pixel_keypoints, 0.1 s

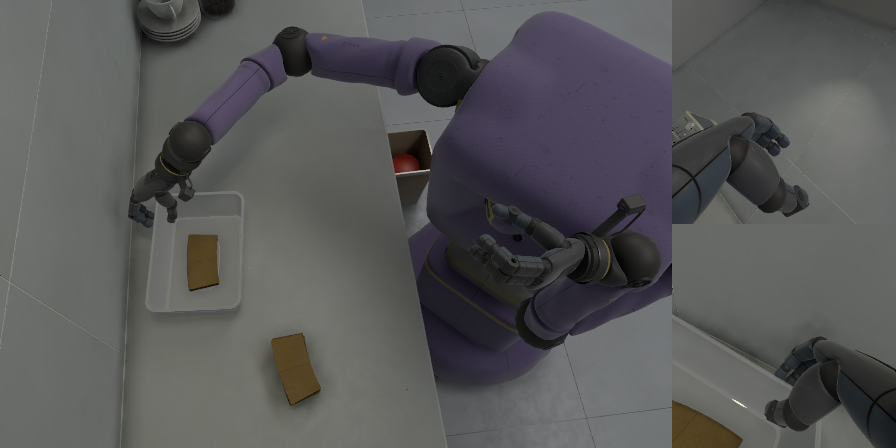R -348 -13 1070, 2 65 76, -100 4 -1, 26, tips 17 18 106, 26 60 107, 7 60 107. L 192 7 658, -85 -50 13, 46 -62 64, 54, tips 17 -6 106, 26 -76 107, 7 -76 107. Camera 1033, 0 -44 -90

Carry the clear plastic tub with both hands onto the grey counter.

R306425500333489500314491501t500504500i500495500m500495500 L747584500664483496649534504t500496500i500505500m500505500
